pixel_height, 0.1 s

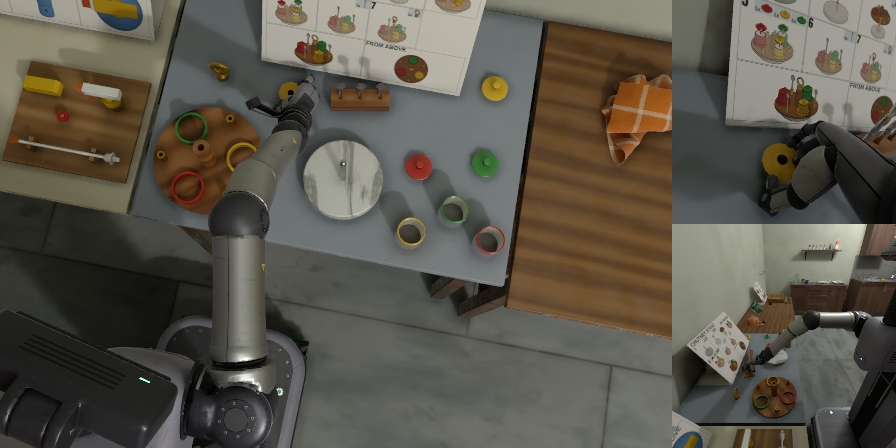R -102 1412 561, -40 83 39, 69 0 72, 27, tips 14 12 91, 13 67 91, 5 37 58, -9 34 52. Base. Camera 1411, 0 98 20, 100 0 0

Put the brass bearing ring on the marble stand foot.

R289093000500500500485t500508499i501493498m500500497r500501497 B500500500
